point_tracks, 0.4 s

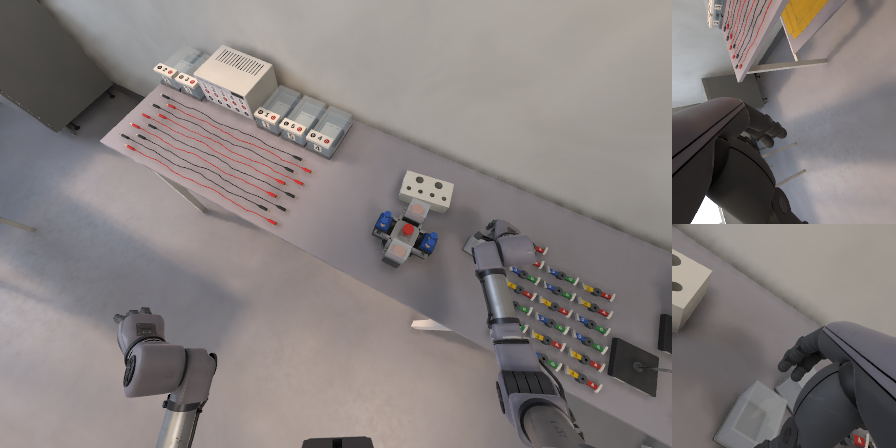R 495 50 863, 0 36 93, 59 -75 29, 74, tips 15 2 124, 25 91 125, 5 91 125, -11 40 66, -27 38 59. L -449 276 595, -68 57 46, 24 77 -59, 96, tips 15 12 123, 26 -105 124, 5 -106 125, -16 -106 122, -40 -102 103. Base. Camera 916, 0 -36 -93
0: (507.6, 225.2, 0.751)
1: (479.0, 249.1, 0.849)
2: (491.1, 227.3, 0.876)
3: (0.015, 0.002, 0.124)
4: (0.025, 0.091, 0.125)
5: (0.005, 0.091, 0.125)
6: (-0.011, 0.040, 0.066)
7: (-0.027, 0.038, 0.059)
10: (157.0, 323.5, 0.540)
11: (131.9, 372.4, 0.561)
12: (142.4, 319.0, 0.630)
13: (0.015, 0.012, 0.123)
14: (0.026, -0.105, 0.124)
15: (0.005, -0.106, 0.125)
16: (-0.016, -0.106, 0.122)
17: (-0.040, -0.102, 0.103)
base: (0.000, 0.000, 0.000)

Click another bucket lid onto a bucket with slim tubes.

0: (505.1, 226.6, 0.762)
1: (477.2, 250.1, 0.860)
2: (489.2, 228.4, 0.887)
4: (0.024, 0.091, 0.125)
10: (156.9, 323.4, 0.540)
11: (131.8, 372.3, 0.561)
12: (142.3, 319.0, 0.630)
